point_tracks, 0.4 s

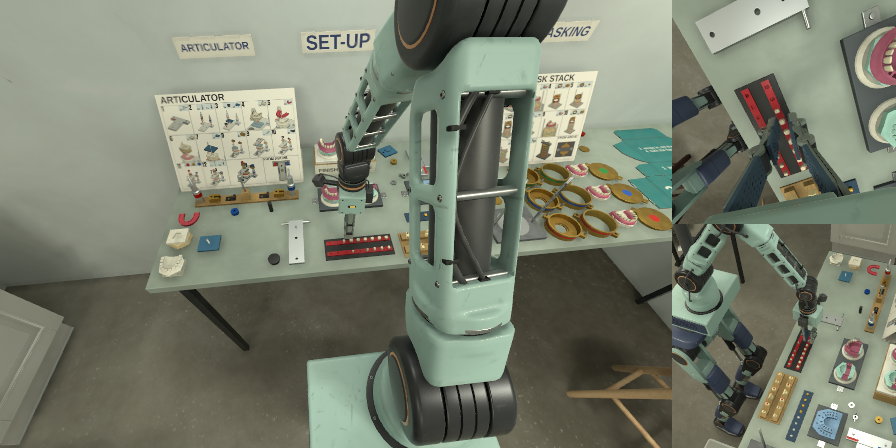R 36 15 767, -1 61 80, 2 -80 61, 16. Base. Camera 675, 0 -61 -79
0: (349.8, 199.6, 0.671)
1: (347.8, 233.5, 0.756)
2: (347.7, 223.3, 0.778)
base: (0.000, 0.000, 0.000)

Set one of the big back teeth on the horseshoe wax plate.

0: (350.3, 205.6, 0.682)
1: (349.2, 238.7, 0.766)
2: (347.5, 228.6, 0.787)
